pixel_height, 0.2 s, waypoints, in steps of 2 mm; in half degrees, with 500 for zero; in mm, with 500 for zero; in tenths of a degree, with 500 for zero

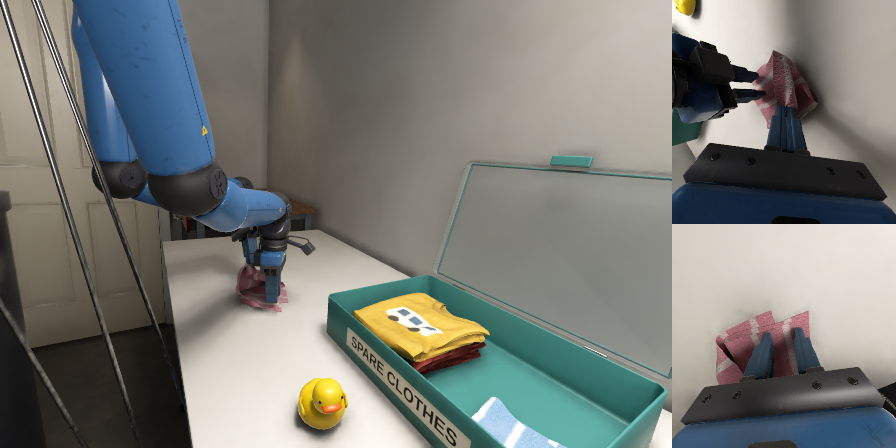R -138 361 739, 0 100 0, 2 0 -100, 30. L -212 307 825, 29 82 -50, -68 54 49, 2. Base. Camera 1169, 1 22 97, 100 -6 0

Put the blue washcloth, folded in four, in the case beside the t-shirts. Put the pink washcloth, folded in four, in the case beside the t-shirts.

R272295402500500500500 L252260431500500500502 B500500500
